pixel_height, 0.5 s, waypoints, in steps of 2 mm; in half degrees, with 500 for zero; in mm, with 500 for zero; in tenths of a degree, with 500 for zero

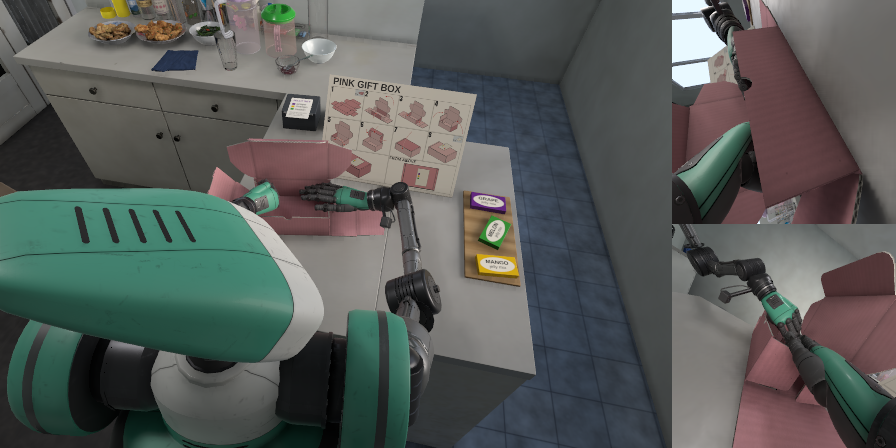R -5 867 751, -56 83 -1, -81 -55 23, 29, tips 55 104 74, 26 143 97, 4 153 102, -18 144 98, -40 121 86. L -195 826 792, -30 52 80, -94 0 -35, 1, tips 12 -38 124, 22 -54 125, 4 -53 125, -13 -52 122, -27 -52 109. Base. Camera 1672, 2 76 64, 100 -2 0

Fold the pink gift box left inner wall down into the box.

R326220397500500499504t505496503i500500500m500499501r500500500l500498502 L260197421499500500521t503512500i500491500m500490500r500488500l500487500 B500500500
